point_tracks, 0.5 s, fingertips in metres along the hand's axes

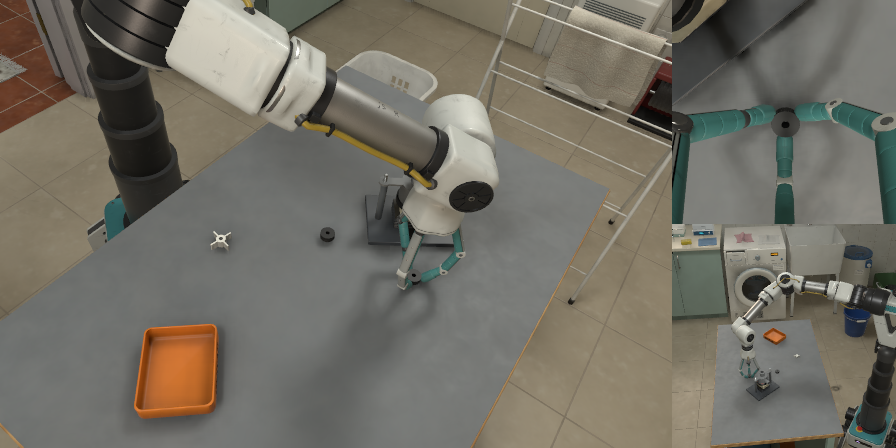R 125 82 848, -7 64 76, 42 71 -56, 19, tips 0 -15 199, 14 9 199, -14 9 200. Base. Camera 706, 7 -64 -76
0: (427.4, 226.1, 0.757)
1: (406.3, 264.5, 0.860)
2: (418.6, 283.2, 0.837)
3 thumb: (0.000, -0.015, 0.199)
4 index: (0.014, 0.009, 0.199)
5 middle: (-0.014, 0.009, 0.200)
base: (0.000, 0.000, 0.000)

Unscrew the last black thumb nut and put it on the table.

0: (427.2, 226.4, 0.757)
1: (405.3, 263.4, 0.861)
2: (419.4, 284.9, 0.836)
3 thumb: (0.000, -0.017, 0.200)
4 index: (0.018, 0.010, 0.199)
5 middle: (-0.017, 0.011, 0.200)
